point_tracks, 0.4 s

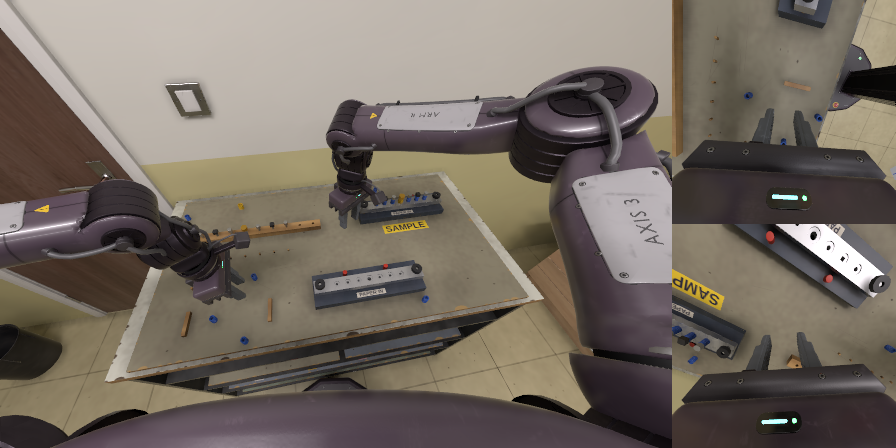R 37 -13 633, 0 64 77, -71 54 -45, 36. L -225 148 519, 18 57 80, 31 74 -60, 28. Base. Head -2 50. Camera 623, 0 -64 -77
0: (350.3, 185.7, 0.541)
1: (354.9, 213.3, 0.646)
2: (341.2, 223.9, 0.620)
10: (204.5, 265.0, 0.422)
11: (238.5, 296.5, 0.504)
12: (237.4, 277.6, 0.533)
base: (0.000, 0.000, 0.000)
head: (-0.029, 0.868)

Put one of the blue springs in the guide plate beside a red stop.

0: (350.5, 185.7, 0.541)
1: (355.0, 213.2, 0.646)
2: (341.4, 223.8, 0.620)
10: (164.3, 290.5, 0.428)
11: (215.0, 311.4, 0.511)
12: (213.5, 292.5, 0.539)
